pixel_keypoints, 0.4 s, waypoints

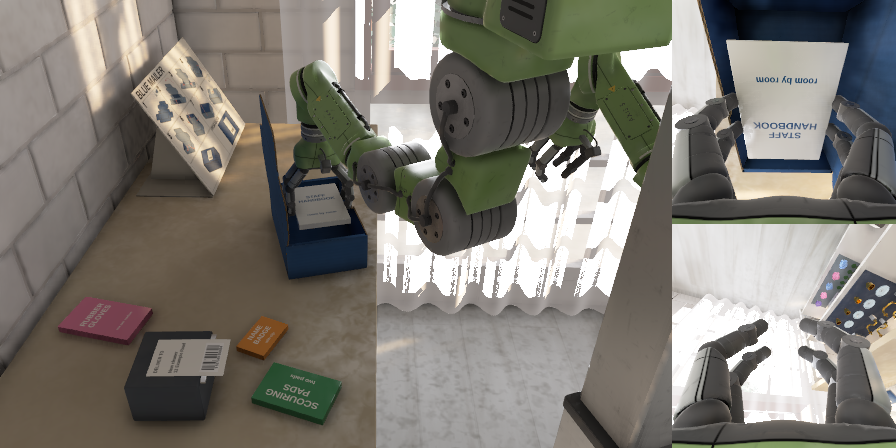R 451 -116 1282, -8 63 77, -96 17 -23, 34, tips 18 -25 146, 18 25 146, -18 25 147, -18 -24 147. L -36 -47 1274, 1 84 55, -98 13 -17, 100, tips 19 60 148, 18 -56 147, -18 -56 147, -18 59 146. Base. Camera 754, -2 -84 -55

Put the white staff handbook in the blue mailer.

R734352499724413500699419499t500500500i500500500m500500499r500500499 L477431526455509527503499524t500489501i500520501m500521501r500475501 B500500500
